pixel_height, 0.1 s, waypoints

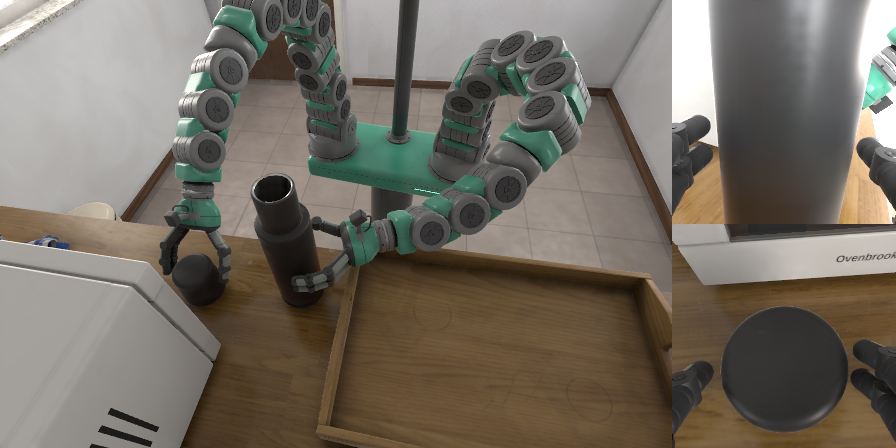R -326 603 379, -15 74 -65, -98 0 22, 101, tips 0 -61 147, 12 57 147, -12 57 147. L -110 536 363, -98 0 -21, -21 0 98, 105, tips 0 62 146, 12 -60 147, -12 -60 147. Camera 663, -6 78 62, 100 7 0

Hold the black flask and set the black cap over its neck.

R195271057500499499501t500500500i500501500m500501500 L293253128500499500501t500500499i500500501m500500501
